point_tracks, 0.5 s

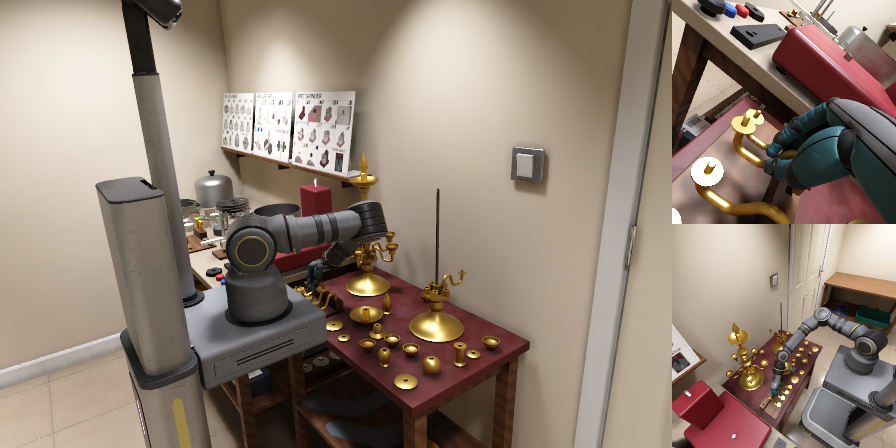R -73 203 1465, -16 94 30, -57 -34 75, 0, tips 14 33 103, 20 46 104, 6 47 105. Base. Camera 704, -6 -95 -31
0: (318.1, 251.5, 1.428)
1: (314.3, 286.9, 1.457)
2: (310.9, 284.1, 1.472)
3: (0.014, 0.033, 0.103)
4: (0.020, 0.046, 0.104)
5: (0.006, 0.047, 0.105)
base: (0.000, 0.000, 0.000)

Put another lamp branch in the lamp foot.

0: (326.9, 238.9, 1.388)
1: (321.5, 274.9, 1.421)
2: (319.1, 271.9, 1.437)
3: (0.014, 0.041, 0.101)
4: (0.019, 0.043, 0.103)
5: (0.005, 0.042, 0.102)
